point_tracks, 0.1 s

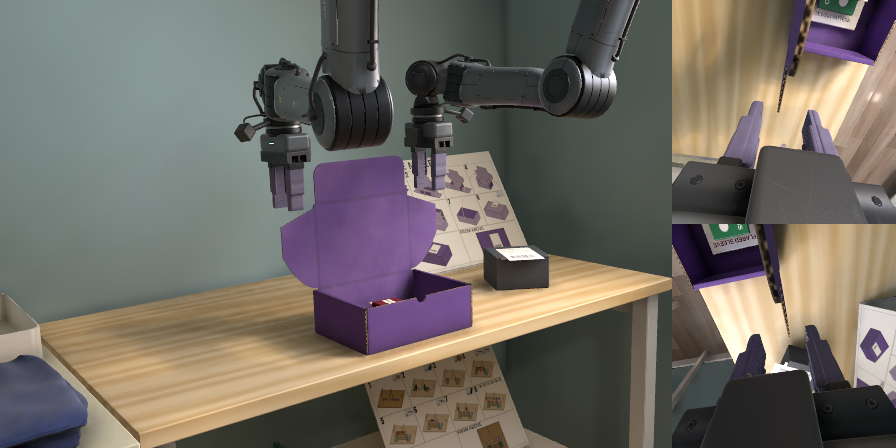R 189 -83 1545, 4 98 18, -55 -12 82, 44. L -86 -39 1366, 5 98 17, 56 12 -82, 44. Base. Camera 450, -4 -98 -17
0: (427.0, 122.3, 1.524)
1: (438.9, 183.2, 1.518)
2: (418.2, 180.7, 1.571)
10: (283.0, 134.1, 1.346)
11: (296.1, 203.1, 1.340)
12: (278.1, 199.8, 1.392)
base: (0.000, 0.000, 0.000)

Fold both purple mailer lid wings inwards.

0: (427.4, 131.3, 1.528)
1: (439.2, 192.1, 1.523)
2: (418.5, 189.3, 1.576)
10: (284.1, 144.3, 1.349)
11: (297.2, 213.1, 1.344)
12: (279.2, 209.4, 1.396)
